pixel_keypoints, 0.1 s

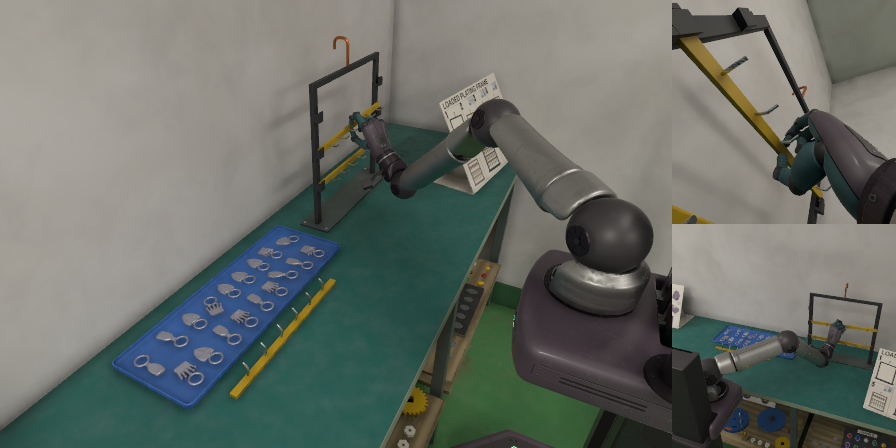R 40 -282 1335, -61 -44 66, -6 -80 -60, 5, tips 17 32 107, 18 58 109, 7 45 63, -10 43 56, -22 41 51. Base. Camera 1496, -1 -84 -54

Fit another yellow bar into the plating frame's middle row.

R540373498512357497512350501t500516489i504482488m500500500r500499500l501500500 B500500500
